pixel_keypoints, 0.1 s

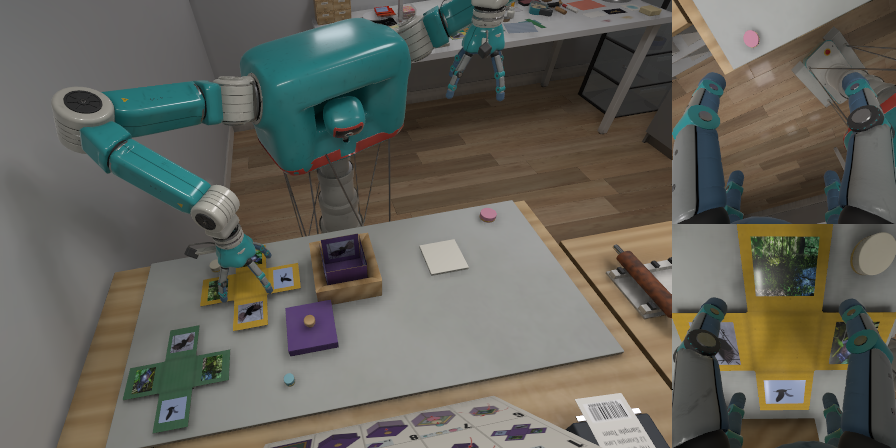R -206 117 849, 10 68 72, 59 -63 51, 126, tips 0 -72 123, 70 0 124, 0 70 124, -70 0 124. L 314 -317 830, 9 69 72, -87 41 -29, 126, tips 0 73 123, 73 0 123, 0 -73 123, -73 0 123. Base. Camera 729, -9 -69 -72

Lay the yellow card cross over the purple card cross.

R397532516390614517432551512t500503501i496500501m500496501r503500501 L648204500 B500500500
